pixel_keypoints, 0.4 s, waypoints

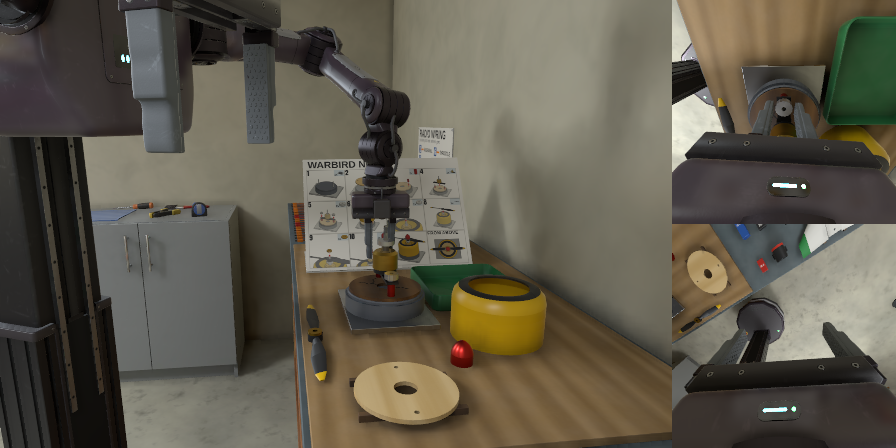R -79 -64 318, 1 98 21, -30 21 -93, 110. L 88 56 945, 1 98 22, 100 -1 1, 30. Base. Camera 374, -1 -98 -21

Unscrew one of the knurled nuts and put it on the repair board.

R373104500427355500322360500 L543452500547542489536538510 B500500500
